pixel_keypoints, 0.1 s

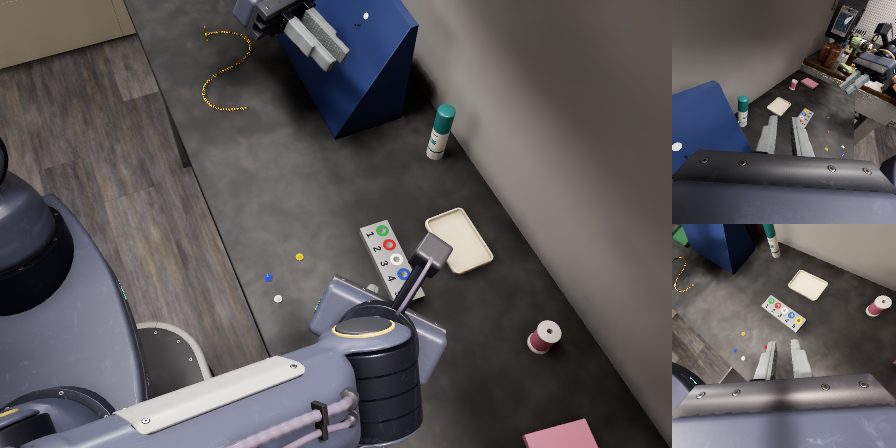R 48 81 634, 12 -11 99, 90 43 -6, 18. L -5 -211 766, 68 73 -3, -62 55 -55, 18. Camera 721, 4 -51 -86

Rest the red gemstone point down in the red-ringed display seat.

R516622573504582562539605562 L431212492489310464508294468
